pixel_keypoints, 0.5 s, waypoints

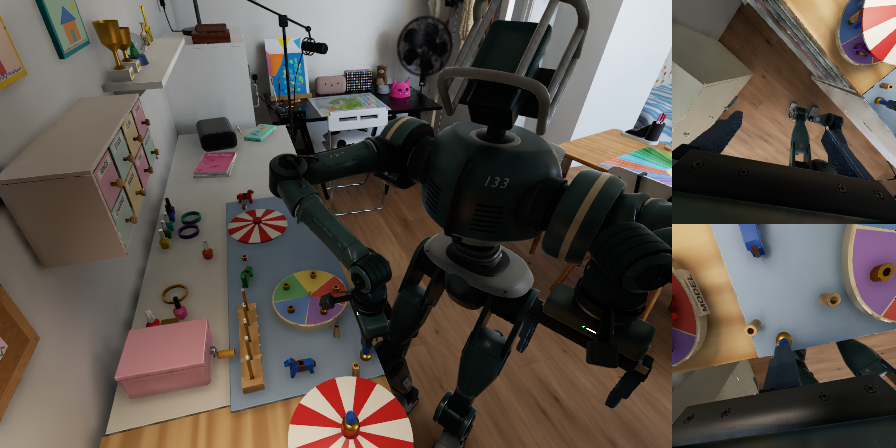R 67 259 813, 1 81 59, -25 -57 78, 0. L 329 206 528, 1 82 58, -70 -41 58, 110. Base. Camera 744, -1 -82 -58

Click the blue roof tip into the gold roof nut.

R532619500533687486526660513 L761629500 B500500500
